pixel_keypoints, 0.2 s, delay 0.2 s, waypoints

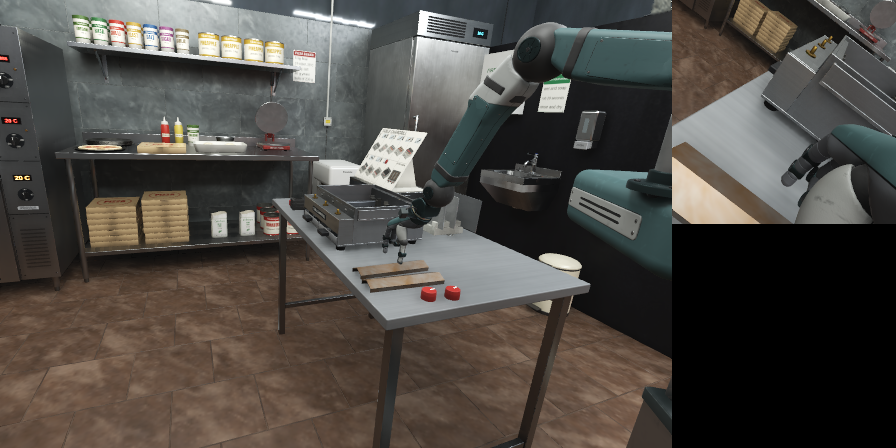R 163 86 1041, -17 96 23, -38 -28 88, 45, tips 15 6 125, 15 87 126, 6 44 74. Base. Camera 1205, 6 -96 -29

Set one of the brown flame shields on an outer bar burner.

R563502510559566514550555506t500500500i500500500m500500500 B500500500
